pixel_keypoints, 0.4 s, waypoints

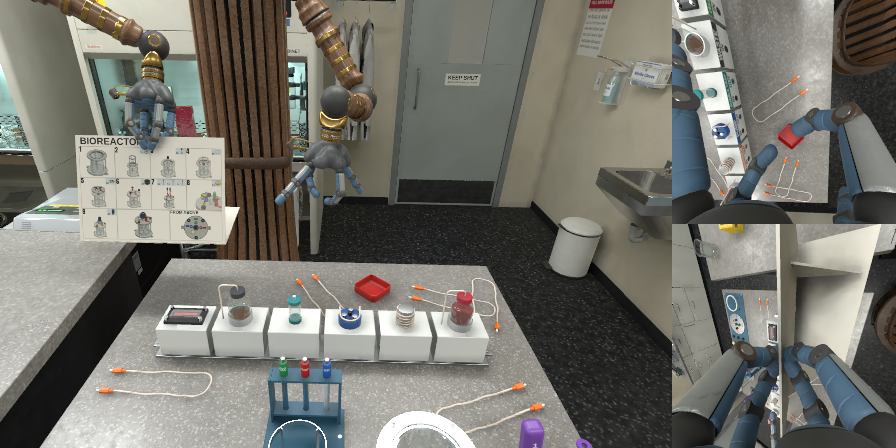R -523 -223 1133, -2 100 -4, 71 4 70, 4, tips 0 -13 177, 11 0 178, 1 11 178, -11 -1 178. L -42 -69 1176, -15 91 40, -62 -40 67, 34, tips 0 27 163, 146 0 158, 0 -27 163, -146 0 157. Base. Camera 812, 2 -88 -47

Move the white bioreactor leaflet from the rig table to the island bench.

R263320468253383475260386468t501511493i480497487m498480487r517507490 L490404500478458503491470498t500500500i500500500m500500500r500500500 B500500500
